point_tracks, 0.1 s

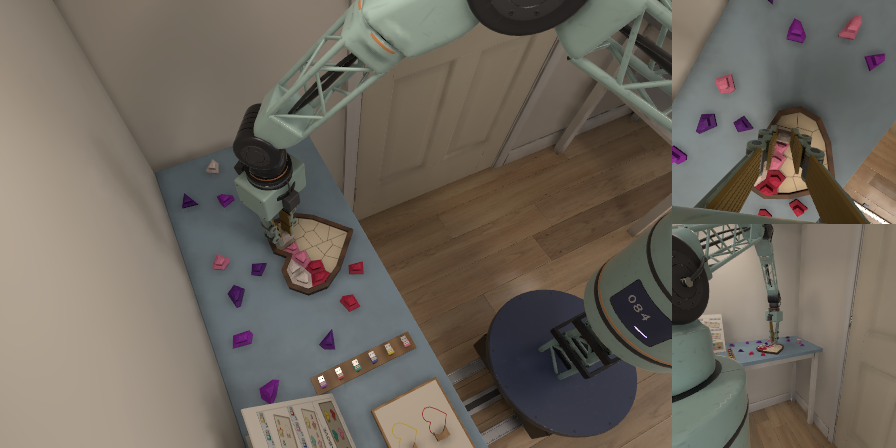R -130 19 1057, -1 50 87, 63 -67 39, 25. Base. Camera 986, 1 -50 -87
0: (275.2, 203.8, 0.953)
1: (274.2, 237.2, 1.048)
2: (287.0, 224.5, 1.066)
base: (0.000, 0.000, 0.000)

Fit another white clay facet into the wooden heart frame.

0: (275.5, 204.8, 0.957)
1: (275.0, 237.3, 1.053)
2: (286.5, 225.8, 1.069)
